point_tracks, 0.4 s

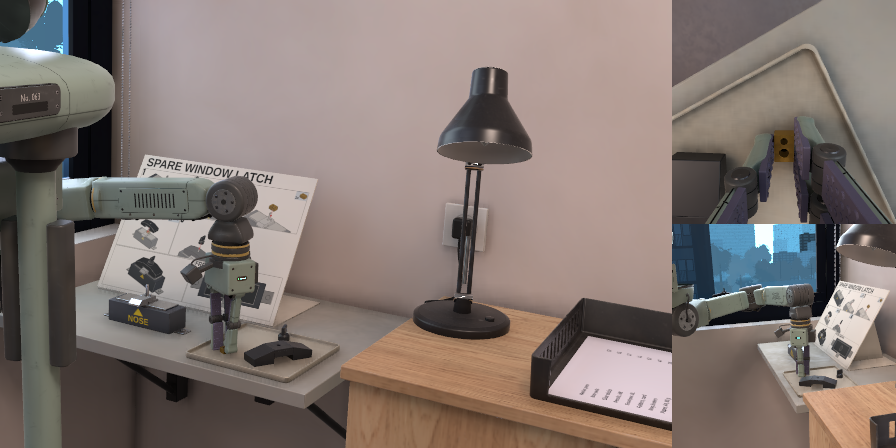R -184 198 1513, -6 98 21, -57 -21 79, 14. Camera 1347, 6 -98 -21
0: (228.7, 271.3, 1.488)
1: (231.2, 342.6, 1.500)
2: (221.8, 336.5, 1.526)

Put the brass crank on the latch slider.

0: (229.0, 263.8, 1.485)
1: (229.6, 334.1, 1.502)
2: (223.9, 330.4, 1.518)
